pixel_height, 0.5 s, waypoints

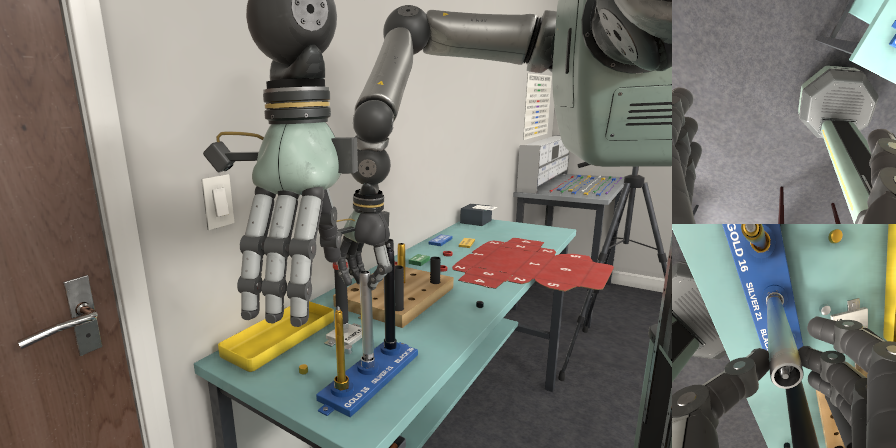R 45 337 827, -6 100 6, -68 -8 73, 17, tips 0 -18 144, 23 26 147, 0 17 146, -23 26 146. L -35 157 408, 0 100 0, 32 0 95, 126, tips 0 76 145, 23 -74 147, 0 -74 147, -23 -74 147. Base. Camera 524, -1 26 97, 100 4 0

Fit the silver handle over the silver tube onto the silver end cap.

R364283175499500499486t500515494i500500499m500480491r500500500 L306271367500500499500 B500500500
